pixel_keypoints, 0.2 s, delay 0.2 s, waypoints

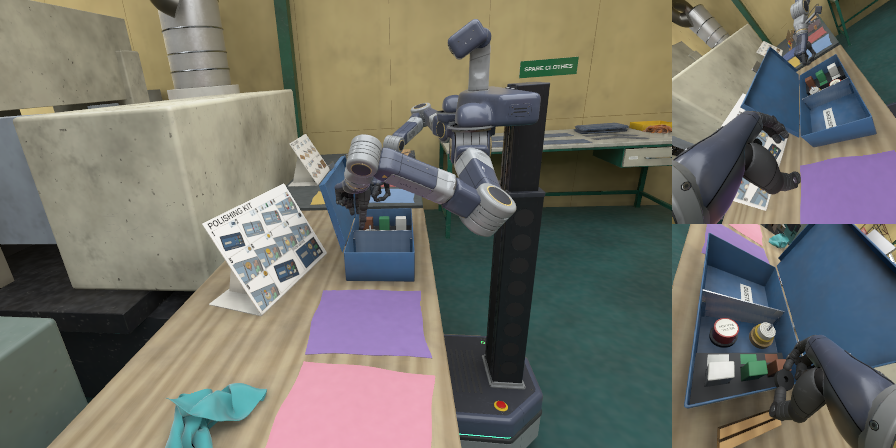R 180 -91 1532, 8 93 35, -70 30 -65, 17, tips 17 21 106, 18 62 108, 6 45 64, -10 42 57, -22 41 52. L 59 -20 996, 4 86 51, 20 49 -85, 55, tips 15 -12 124, 24 -82 125, 6 -82 125, -10 -40 66, -21 -40 60. Base. Camera 603, -8 -93 -35

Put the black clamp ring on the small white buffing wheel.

R540430461542474459539477465t500501500i501495498m500500500r500500500l501498502 L521423500525499497518476503t500501500i500500500m500501500r500500500l500500500 B500500500
